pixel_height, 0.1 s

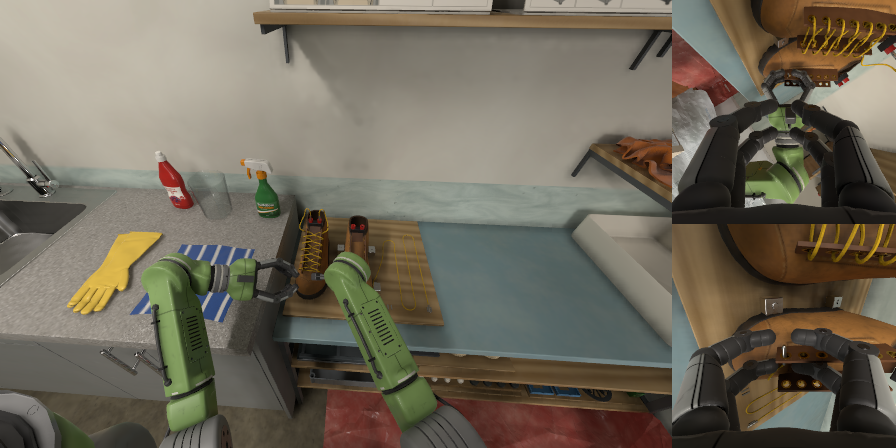R 37 635 457, 4 83 56, 0 -56 83, 14, tips 18 -15 131, 18 15 131, -18 16 130, -18 -15 131. L -111 529 377, 84 46 29, 2 -56 83, 14, tips 18 15 147, 18 -15 147, -18 -15 147, -18 15 147. Base. Camera 725, 0 67 74, 100 -1 0

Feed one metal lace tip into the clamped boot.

R346278099500500500501i500500500m500502501r500500500 L289280195500500500501t500499500i500499499m500500500r500500500 B500500500
